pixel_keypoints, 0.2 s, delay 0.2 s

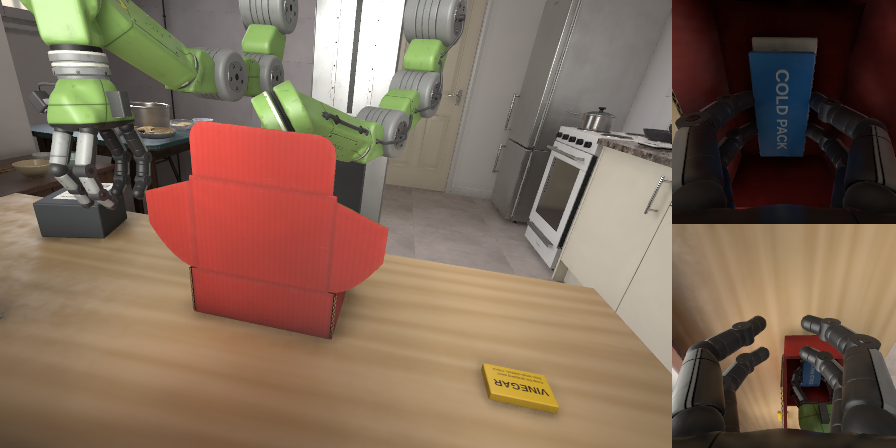R -314 -43 482, 1 94 35, 20 -35 92, 34, tips 19 -25 146, 18 25 146, -18 25 147, -18 -25 146. L -95 85 564, -10 92 39, -19 37 -91, 49, tips 19 30 146, 18 -35 146, -18 -35 146, -18 31 146. Base. Camera 1103, 9 -91 -40

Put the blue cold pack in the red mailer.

R256319500260462495293446504t500500500i500500500m500500500r500500500 L444475501433594497449560505t500502500i500498500m500498500r500502500 B500500500
